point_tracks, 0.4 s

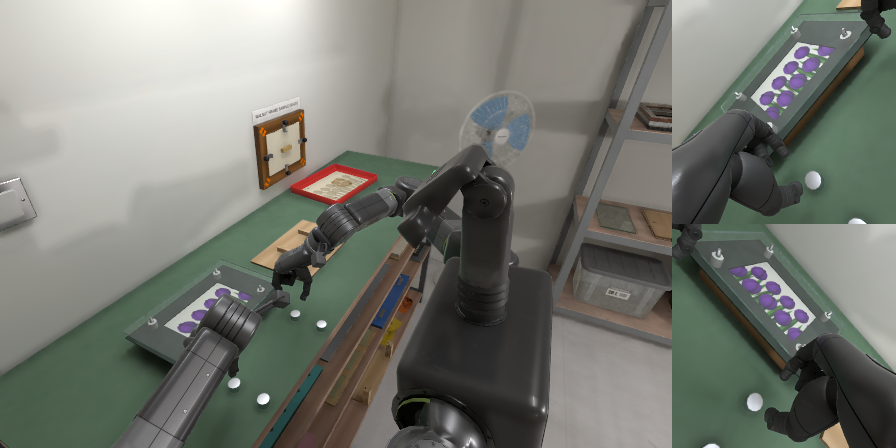R -106 169 875, -2 88 48, -98 -10 15, 22, tips 15 20 124, 15 71 125, 6 44 74, -10 40 66, -21 39 59. L -212 266 699, 0 85 52, 68 38 -63, 19, tips 15 -23 124, 16 -69 125, 6 -44 73, -10 -40 65, -21 -39 59. Base. Camera 652, 1 -87 -50
0: (288.8, 251.3, 0.817)
1: (299.6, 294.3, 0.872)
2: (282.6, 292.1, 0.878)
3: (0.015, 0.020, 0.124)
4: (0.015, 0.071, 0.125)
5: (0.006, 0.044, 0.074)
6: (-0.010, 0.040, 0.066)
7: (-0.021, 0.039, 0.059)
10: (213.3, 316.8, 0.636)
11: (229.2, 368.3, 0.686)
12: (219.4, 355.7, 0.711)
13: (0.015, -0.023, 0.124)
14: (0.016, -0.069, 0.125)
15: (0.006, -0.044, 0.073)
16: (-0.010, -0.040, 0.065)
17: (-0.021, -0.039, 0.059)
base: (0.000, 0.000, 0.000)

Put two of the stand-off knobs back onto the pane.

0: (291.8, 262.1, 0.818)
1: (302.5, 303.6, 0.875)
2: (285.7, 301.6, 0.880)
3: (0.015, 0.022, 0.125)
4: (0.015, 0.072, 0.126)
5: (0.007, 0.044, 0.074)
6: (-0.009, 0.040, 0.066)
7: (-0.021, 0.039, 0.060)
10: (222.5, 325.9, 0.649)
11: (236.6, 377.4, 0.696)
12: (226.5, 363.6, 0.723)
13: (0.014, -0.022, 0.124)
14: (0.015, -0.072, 0.126)
15: (0.006, -0.044, 0.075)
16: (-0.010, -0.040, 0.067)
